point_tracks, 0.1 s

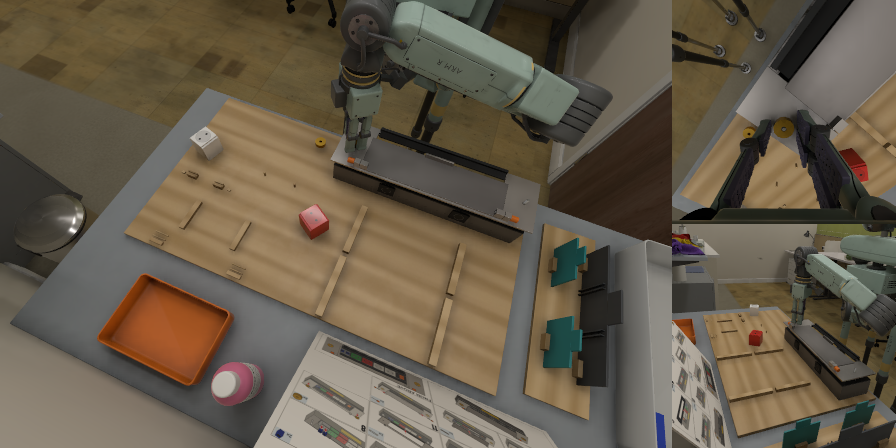R 35 -184 657, -4 42 91, 27 88 -40, 32. Base. Camera 624, 4 -42 -90
0: (357.9, 87.9, 0.548)
1: (348.2, 125.1, 0.667)
2: (355.6, 144.3, 0.646)
base: (0.000, 0.000, 0.000)

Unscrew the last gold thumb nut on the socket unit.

0: (357.6, 88.7, 0.548)
1: (349.2, 125.5, 0.668)
2: (354.1, 145.2, 0.646)
